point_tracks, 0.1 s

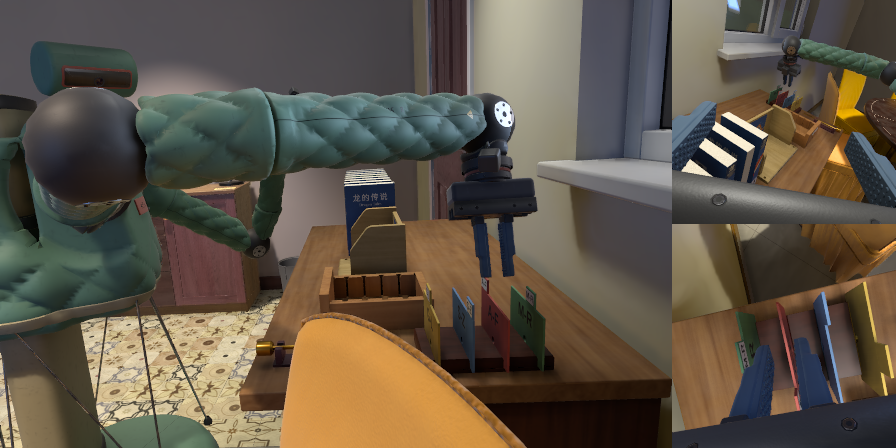R 222 61 617, 5 99 -15, -100 6 6, 19. L -92 -307 1318, 44 23 -87, -90 12 -42, 110. Base. Camera 337, -7 -98 -21
0: (487.2, 182.8, 0.635)
1: (510.2, 266.8, 0.616)
2: (481.2, 268.2, 0.618)
10: (289.3, 117.8, 1.423)
11: (282.8, 119.2, 1.291)
12: (323.7, 118.3, 1.346)
base: (0.000, 0.000, 0.000)

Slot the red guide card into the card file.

0: (487.3, 185.0, 0.636)
1: (510.3, 269.0, 0.616)
2: (481.3, 270.4, 0.619)
10: (289.4, 117.8, 1.423)
11: (282.8, 119.3, 1.291)
12: (323.7, 118.3, 1.346)
